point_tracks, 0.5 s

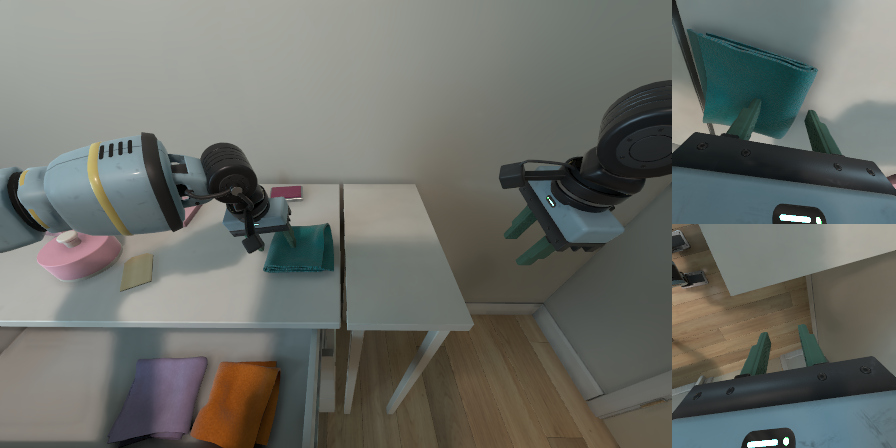R 301 35 402, -1 60 80, 1 -80 60, 40. L -131 42 540, 15 57 81, -99 12 10, 62. Base. Head 0 42. Camera 1242, 0 -74 -67
0: (577.1, 193.3, 0.306)
1: (527.4, 260.8, 0.384)
2: (511.4, 229.7, 0.420)
10: (252.4, 208.4, 0.443)
11: (257.3, 244.2, 0.544)
12: (293.5, 240.2, 0.536)
base: (0.000, 0.000, 0.000)
head: (-0.001, 0.734)

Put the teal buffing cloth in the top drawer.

0: (576.7, 193.2, 0.307)
1: (527.1, 260.7, 0.385)
2: (511.2, 229.6, 0.421)
10: (253.6, 210.4, 0.448)
11: (258.3, 245.6, 0.549)
12: (294.1, 241.6, 0.541)
